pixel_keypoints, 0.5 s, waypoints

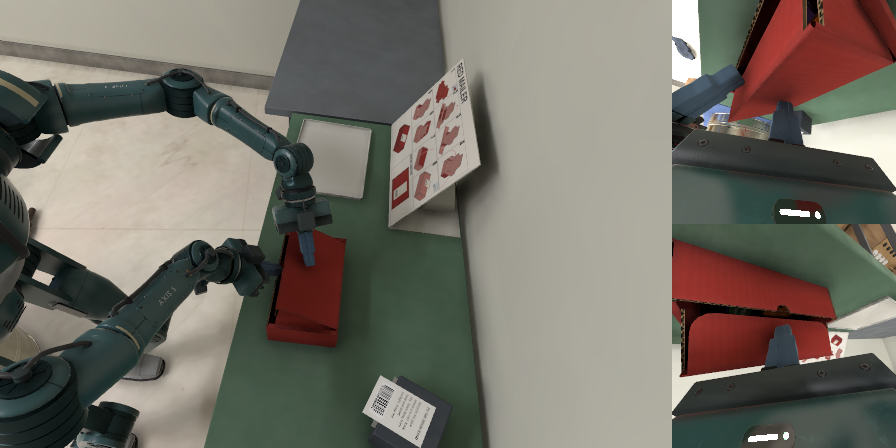R -128 96 874, 53 15 84, -56 -68 47, 0. L -56 74 866, 13 95 29, 95 -20 25, 0. Base. Camera 867, 8 -60 -79

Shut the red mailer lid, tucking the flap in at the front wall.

R403563502447574501442562501 L464469500477549500468553500 B500500500
